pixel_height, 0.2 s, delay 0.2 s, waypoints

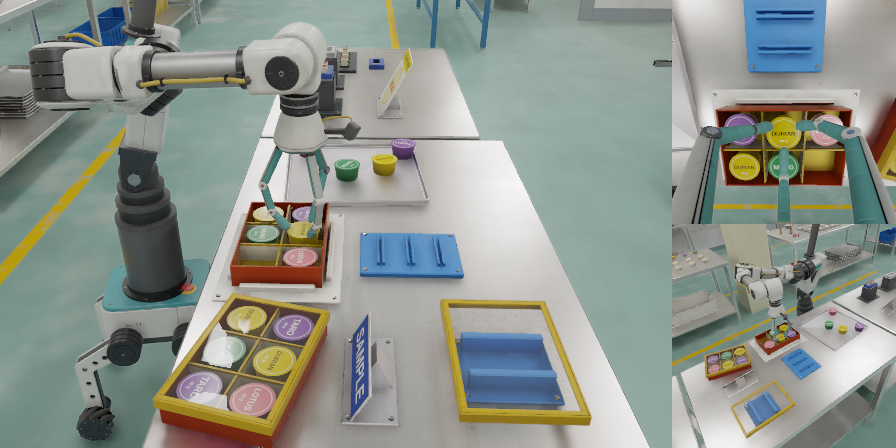R -59 537 930, 0 100 0, -54 0 -84, 41, tips 0 -26 199, 24 13 199, -24 14 199. Base. Camera 598, 0 50 87, 100 1 0

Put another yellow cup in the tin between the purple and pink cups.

R304227056500500500485t500509498i487493497m513493497 B500501500
